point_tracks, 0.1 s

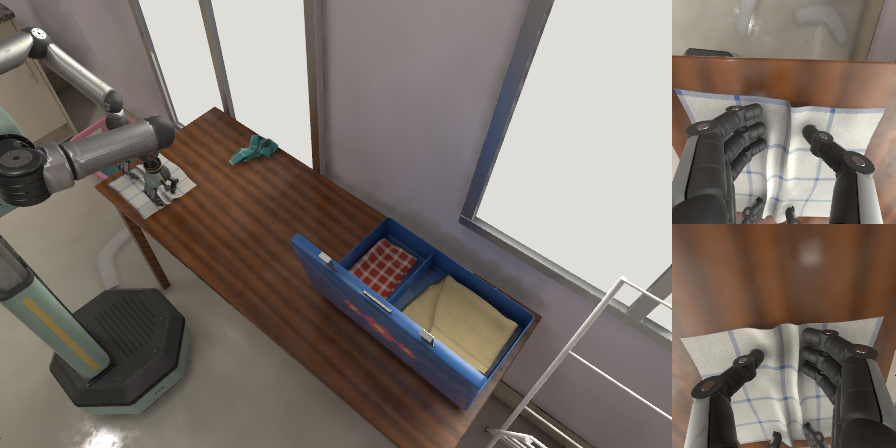R -638 -108 1871, -2 59 80, -72 55 -42, 43, tips 0 -32 145, 23 29 146, 0 28 147, -23 27 147. L -767 -212 1949, 1 61 79, 69 -58 44, 42, tips 0 31 145, 23 -33 146, 0 -29 147, -23 -27 146. Base. Camera 1452, 0 -60 -80
0: (155.2, 172.3, 1.774)
1: (171.2, 189.7, 1.884)
2: (156.6, 198.5, 1.857)
3: (0.000, -0.032, 0.145)
4: (0.023, 0.029, 0.146)
5: (0.000, 0.028, 0.147)
6: (-0.023, 0.027, 0.147)
10: (127.1, 145.6, 1.854)
11: (144.4, 164.1, 1.962)
12: (130.7, 172.6, 1.935)
13: (0.000, 0.031, 0.145)
14: (0.023, -0.033, 0.146)
15: (0.000, -0.029, 0.147)
16: (-0.023, -0.027, 0.146)
base: (0.000, 0.000, 0.000)

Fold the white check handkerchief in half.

0: (155.4, 173.2, 1.777)
1: (170.1, 191.3, 1.884)
2: (157.6, 198.8, 1.861)
3: (0.000, -0.029, 0.145)
4: (0.023, 0.025, 0.146)
5: (0.000, 0.023, 0.147)
6: (-0.023, 0.022, 0.147)
10: (127.2, 146.0, 1.856)
11: (143.6, 165.0, 1.962)
12: (132.0, 172.3, 1.939)
13: (0.000, 0.026, 0.145)
14: (0.023, -0.029, 0.146)
15: (0.000, -0.024, 0.147)
16: (-0.023, -0.023, 0.146)
